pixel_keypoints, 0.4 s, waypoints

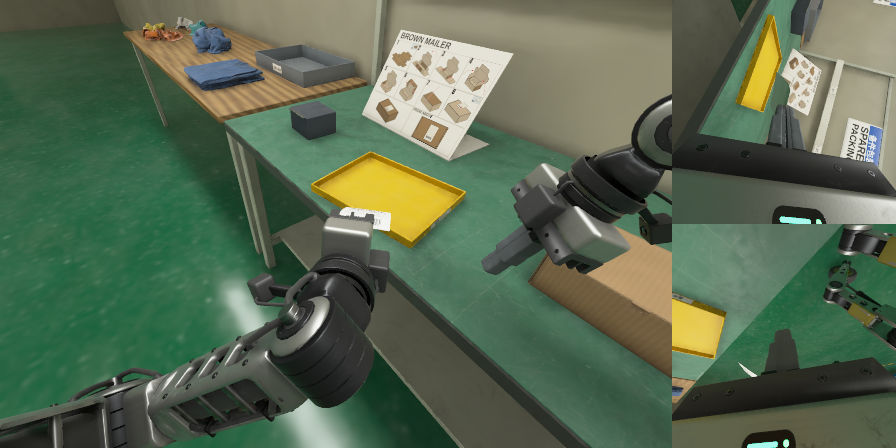R 205 51 389, -40 62 67, -1 73 -68, 0. L 29 4 412, 19 -43 88, 5 -89 -45, 0. Base. Head 11 41. Camera 448, 0 -75 -66

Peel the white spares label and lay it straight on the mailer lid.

R744464501654548500660567500 L504580501520495503520510498 B470502416
